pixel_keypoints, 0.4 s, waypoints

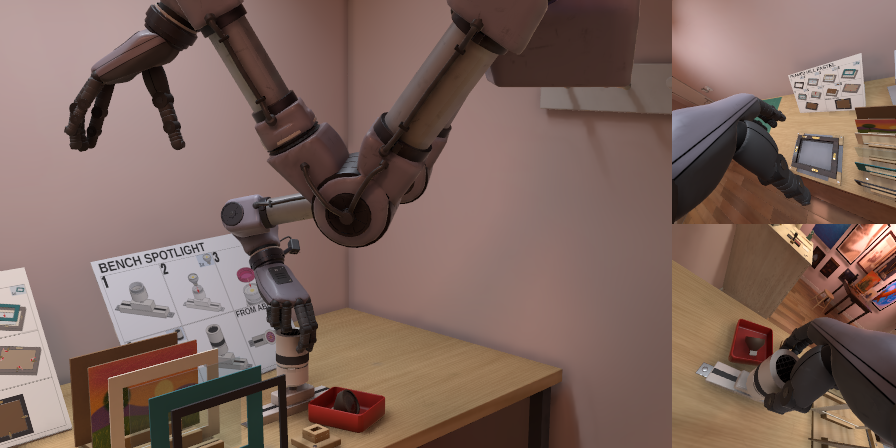R -79 208 1588, -1 98 18, 59 15 -79, 64, tips 15 8 124, 24 86 125, 5 86 125, -11 40 66, -27 37 59. L -255 -105 1099, 0 98 18, 99 2 -12, 96, tips 15 12 123, 26 -105 124, 5 -106 125, -16 -106 122, -40 -102 103. Base. Camera 632, -1 -98 -19

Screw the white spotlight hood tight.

R455573499439665490473674509t500505500i499494500m500495500r500500500l500500500 L292228500341374500252373500 B500500500
